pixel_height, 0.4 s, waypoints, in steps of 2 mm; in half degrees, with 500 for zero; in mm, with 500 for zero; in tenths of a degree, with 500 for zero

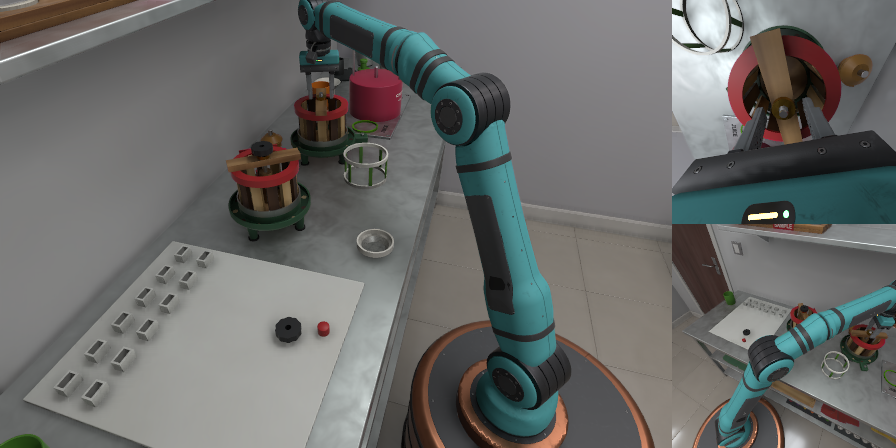R -56 477 1223, 0 100 0, -100 0 -3, 51. Base. Camera 1499, -1 62 78, 100 2 0

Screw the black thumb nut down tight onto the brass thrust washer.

R319086527500492500500 B500500500
